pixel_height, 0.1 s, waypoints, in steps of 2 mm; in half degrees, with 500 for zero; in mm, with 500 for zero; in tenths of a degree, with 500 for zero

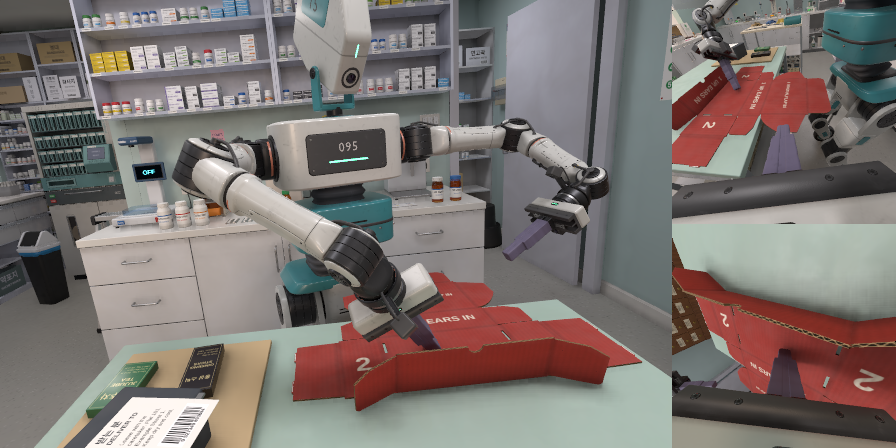R 131 363 556, 47 79 40, -87 49 6, 0. L 376 306 806, -82 53 -22, -25 0 97, 0. Base. Camera 1242, -2 24 97, 100 9 0

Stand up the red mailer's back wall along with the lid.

R430347436500499501500 L510260459500499500500 B500500500
